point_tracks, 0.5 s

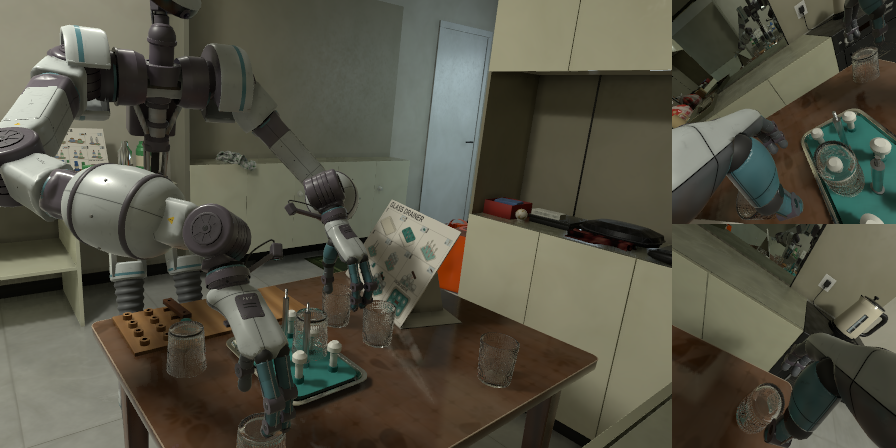R -112 257 706, -6 97 24, 53 24 -81, 92, tips 21 2 153, 33 114 154, 9 114 155. L 17 161 1114, -7 97 25, -65 -23 72, 82, tips 22 -7 153, 34 -109 155, 9 -109 155. Base. Camera 572, 7 -97 -24
0: (260.1, 323.4, 0.676)
1: (243.9, 379.6, 0.751)
2: (275.1, 420.5, 0.661)
3: (0.021, 0.002, 0.153)
4: (0.033, 0.114, 0.154)
5: (0.009, 0.114, 0.155)
10: (346.2, 243.2, 1.085)
11: (328.1, 285.8, 1.151)
12: (357.5, 300.6, 1.078)
13: (0.022, -0.007, 0.153)
14: (0.034, -0.109, 0.155)
15: (0.009, -0.109, 0.155)
base: (0.000, 0.000, 0.000)

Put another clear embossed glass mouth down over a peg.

0: (264.5, 336.5, 0.689)
1: (247.6, 390.1, 0.764)
2: (278.6, 432.0, 0.673)
3: (0.022, 0.002, 0.154)
4: (0.034, 0.115, 0.154)
10: (346.4, 243.1, 1.084)
11: (328.2, 285.7, 1.151)
12: (357.7, 300.5, 1.077)
13: (0.021, -0.006, 0.153)
15: (0.009, -0.110, 0.155)
